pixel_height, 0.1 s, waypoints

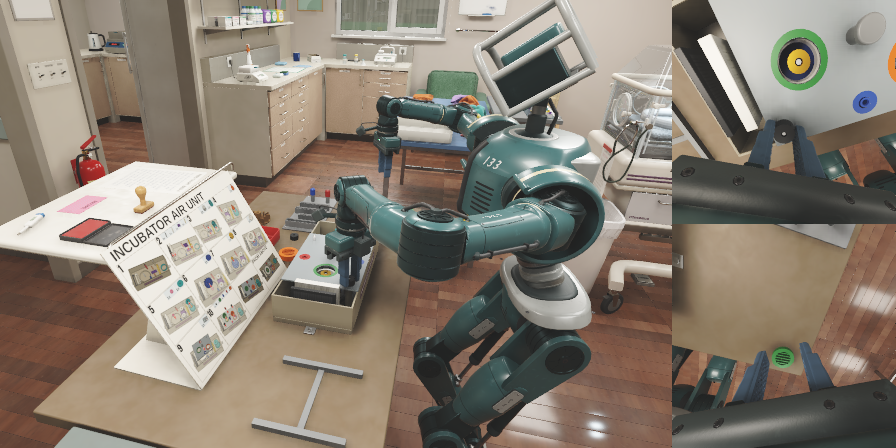R 167 475 1330, 0 100 0, -26 0 96, 39. L 40 537 799, 0 100 0, 74 0 67, 23. Base. Camera 630, 1 45 89, 100 -2 0

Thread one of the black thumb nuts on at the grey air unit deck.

R383170156500501500500 L349277093500500500510 B500500500
